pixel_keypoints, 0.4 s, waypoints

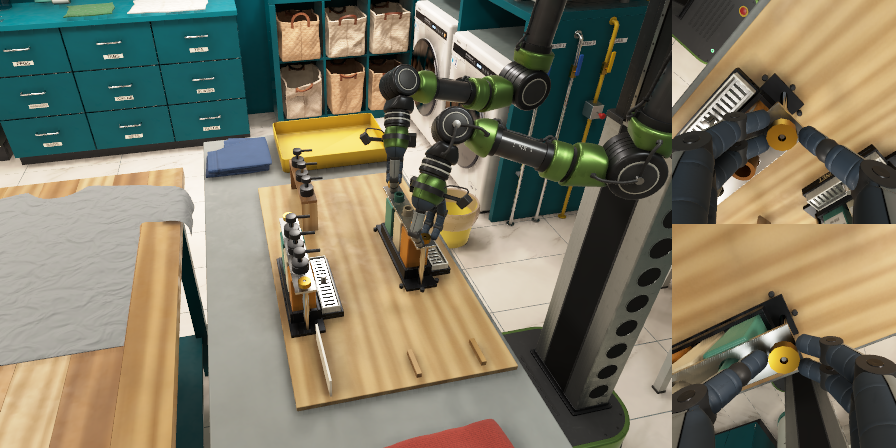R 141 -101 1302, 2 80 60, 12 -59 80, 24, tips 0 -23 145, 12 19 146, -12 19 147. L 188 27 1122, 2 80 59, -60 49 -64, 24, tips 0 21 144, 12 -20 147, -12 -19 146. Base. Camera 835, -1 -81 -59

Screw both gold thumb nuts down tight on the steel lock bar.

R559370500561441503552432495t500503500i500497500m500497500 L592445500589525498585510500t500497501i500504500m500502501 B500500500
